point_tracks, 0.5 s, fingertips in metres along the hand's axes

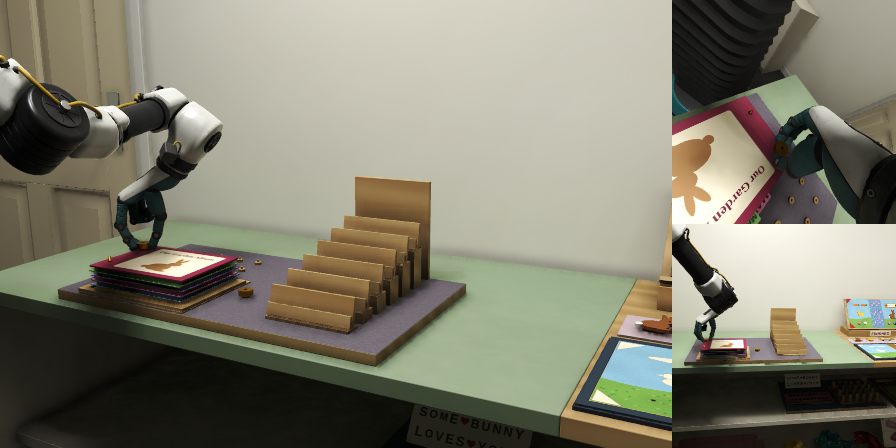R -340 31 1308, 1 97 22, -99 -1 11, 17, tips 15 31 124, 23 62 125, 6 63 125, -10 40 65, -21 40 59. Base. Camera 400, -1 -97 -23
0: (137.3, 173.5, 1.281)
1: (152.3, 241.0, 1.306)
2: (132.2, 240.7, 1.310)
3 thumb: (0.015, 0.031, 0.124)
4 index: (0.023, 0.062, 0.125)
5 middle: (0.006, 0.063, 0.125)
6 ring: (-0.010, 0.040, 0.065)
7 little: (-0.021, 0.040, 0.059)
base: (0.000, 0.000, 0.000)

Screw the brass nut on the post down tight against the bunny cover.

0: (137.4, 174.3, 1.279)
1: (145.4, 242.8, 1.298)
2: (140.2, 240.8, 1.313)
3 thumb: (0.016, 0.043, 0.121)
4 index: (0.023, 0.055, 0.123)
5 middle: (0.005, 0.055, 0.122)
6 ring: (-0.010, 0.040, 0.059)
7 little: (-0.021, 0.040, 0.054)
